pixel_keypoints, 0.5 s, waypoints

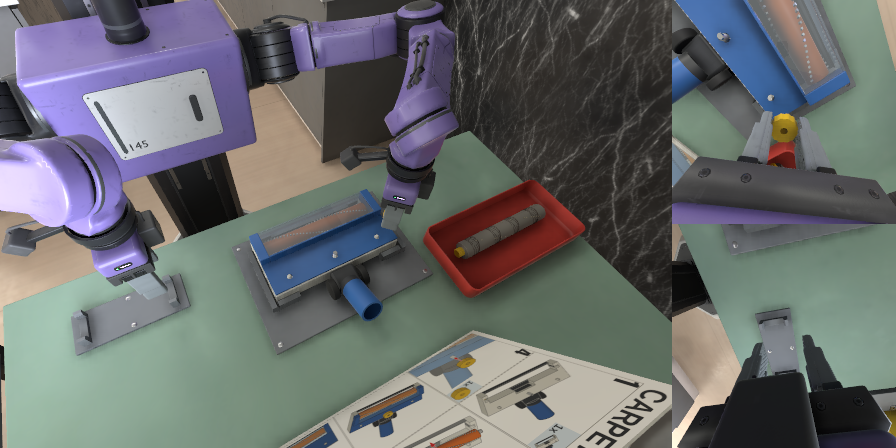R -272 73 510, -6 56 83, 48 74 -47, 47. L 102 -18 629, -4 55 83, 27 -80 54, 31. Base. Camera 599, 5 -56 -83

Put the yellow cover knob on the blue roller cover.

R275506500309546500320601500 L508459436497510441507538451
